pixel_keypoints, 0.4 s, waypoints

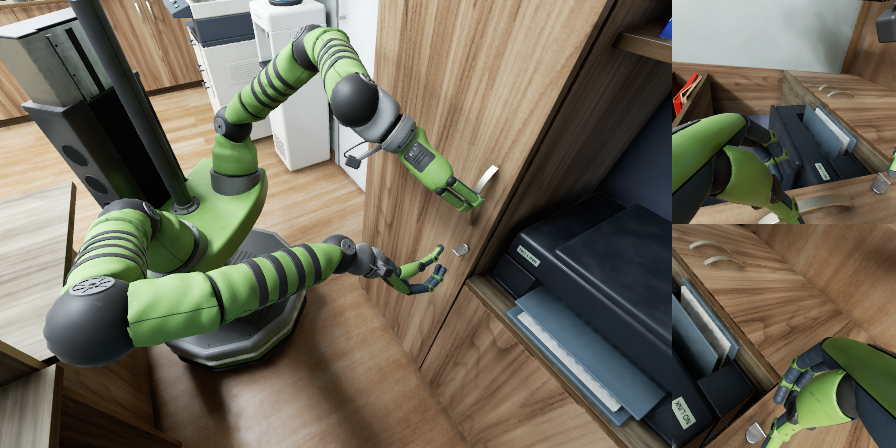R 232 82 706, 89 -34 30, 21 89 40, 38, tips 15 14 146, 23 67 143, 6 67 144. L 226 -66 576, 72 20 66, -40 -66 63, 46, tips 15 -10 146, 23 -71 144, 6 -71 144. Camera 1371, -1 -69 -73

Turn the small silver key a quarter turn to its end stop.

R557583502599537504601565500t500503500i500498500m500497500 L586414501610430498631459504t500500500i500500500m500500499
